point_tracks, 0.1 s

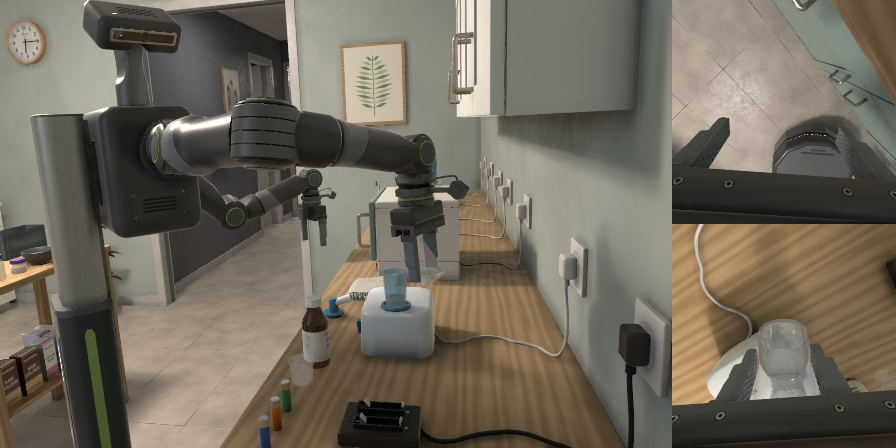R 157 84 931, 12 98 14, -62 18 -77, 53. L -75 53 1763, 5 98 19, 55 13 -82, 110. Camera 432, -5 -98 -19
0: (415.5, 203.8, 0.915)
1: (431.9, 264.9, 0.959)
2: (412.0, 275.1, 0.903)
10: (310.8, 203.8, 1.741)
11: (323.0, 241.7, 1.710)
12: (303.2, 235.7, 1.817)

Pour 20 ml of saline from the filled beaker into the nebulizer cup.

0: (416.6, 204.2, 0.913)
1: (431.9, 265.8, 0.956)
2: (413.1, 275.4, 0.903)
10: (310.7, 203.8, 1.741)
11: (323.0, 241.7, 1.710)
12: (303.2, 235.7, 1.817)
